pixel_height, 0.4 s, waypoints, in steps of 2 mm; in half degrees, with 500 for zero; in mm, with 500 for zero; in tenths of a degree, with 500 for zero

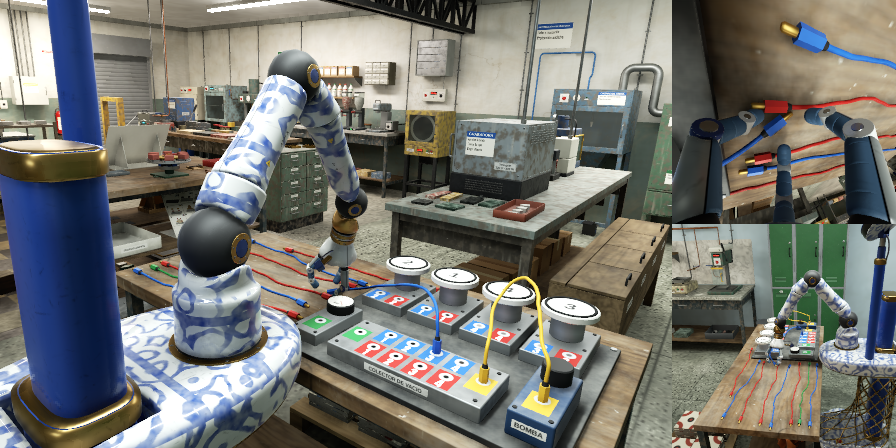R -3 474 1139, -18 94 29, -48 -34 81, 53, tips 0 -34 147, 30 18 146, -29 17 147. Base. Camera 1363, 1 26 96, 100 -3 0

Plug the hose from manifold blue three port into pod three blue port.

R323282448497500498501i500500500m500500500 B500500500
